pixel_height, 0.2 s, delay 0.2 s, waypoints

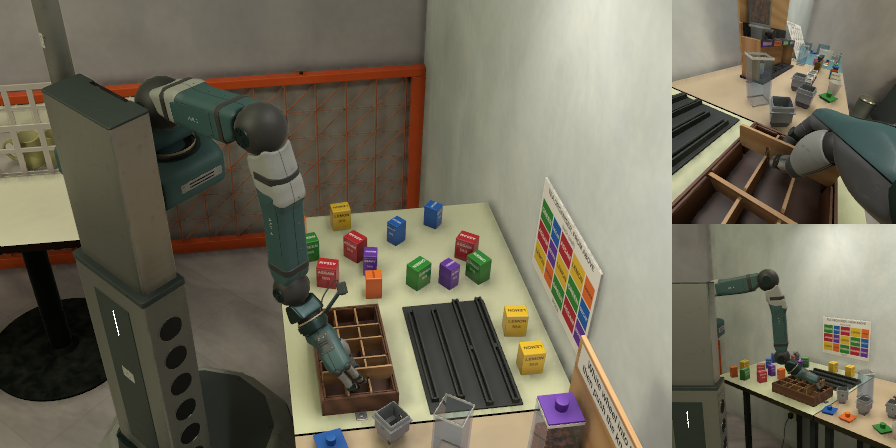R 26 1305 1195, 50 86 10, 17 1 -99, 0, tips 18 41 124, 21 55 125, 5 55 125. Base. Camera 1356, -1 60 80, 100 2 0

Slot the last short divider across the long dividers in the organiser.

R357377049t499508497i499494498m499497499 B500500500
